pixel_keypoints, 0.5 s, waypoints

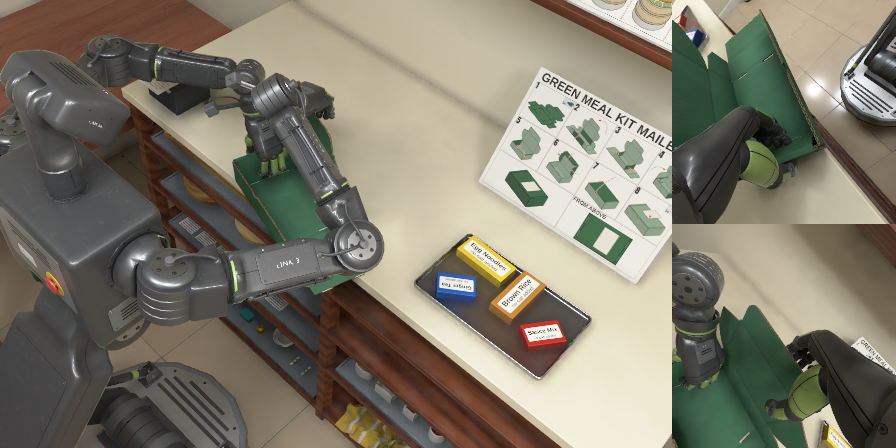R -62 -203 1461, 3 52 85, 48 -76 44, 60, tips 15 9 124, 21 84 125, 4 84 125, -12 85 122, -27 84 111. L -185 -138 1676, -24 44 87, -58 -78 24, 23, tips 15 -30 124, 21 -66 125, 4 -72 125, -12 -82 122, -28 -68 109. Base. Camera 2084, 5 -65 -76

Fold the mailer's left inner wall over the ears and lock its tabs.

R464289500459369500478328500t500500500i500499500m500500500r500500500l500504499 L428367500416402499423416501t502477492i499513497m500504499r500506500l500502500 B500500500
